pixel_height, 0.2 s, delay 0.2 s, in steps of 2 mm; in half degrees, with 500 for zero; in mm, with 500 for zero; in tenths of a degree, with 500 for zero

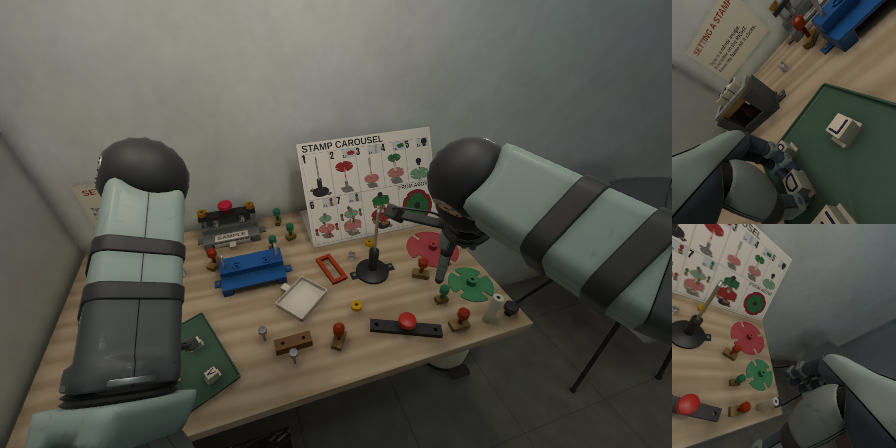R 187 374 371, 0 100 0, 55 0 83, 81, tips 13 -10 103, 18 89 104, 3 90 105, -11 90 102. L -363 630 327, 0 100 -1, 61 -1 -79, 19, tips 12 -23 105, 20 -54 106, 5 -55 105, -9 -34 55. Base. Camera 1474, 0 63 78, 100 0 0

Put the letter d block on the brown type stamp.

R449257550 L156360424500500500481t504467484i497518492m499515492r500500497 B500500500
